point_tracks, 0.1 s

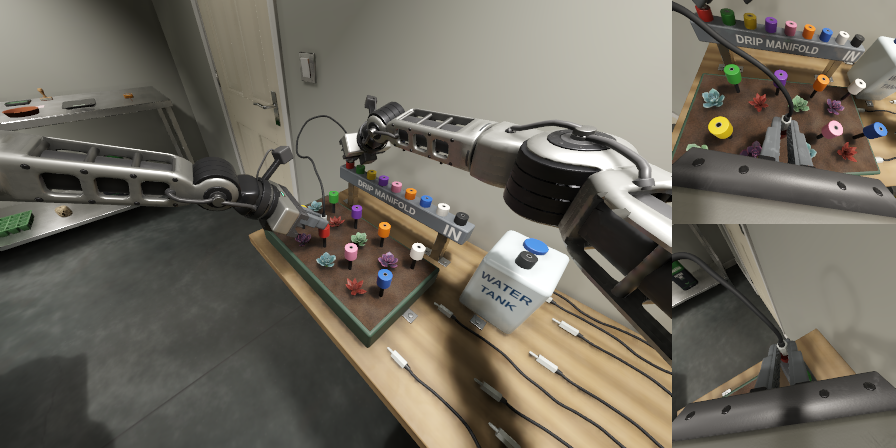R 45 -190 654, -26 3 96, 94 -22 26, 12. L -35 -6 482, 67 24 70, 50 55 -67, 11. Base. Head 0 40. Camera 438, 0 -76 -64
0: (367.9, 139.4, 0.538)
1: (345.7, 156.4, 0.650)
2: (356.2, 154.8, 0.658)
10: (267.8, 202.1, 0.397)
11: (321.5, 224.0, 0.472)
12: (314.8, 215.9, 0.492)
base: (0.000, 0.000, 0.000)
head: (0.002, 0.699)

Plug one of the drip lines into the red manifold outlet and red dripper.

0: (368.0, 139.1, 0.537)
1: (343.7, 156.1, 0.647)
2: (358.1, 153.8, 0.659)
10: (267.3, 201.2, 0.395)
11: (322.8, 224.8, 0.466)
12: (313.3, 213.2, 0.494)
head: (0.003, 0.700)
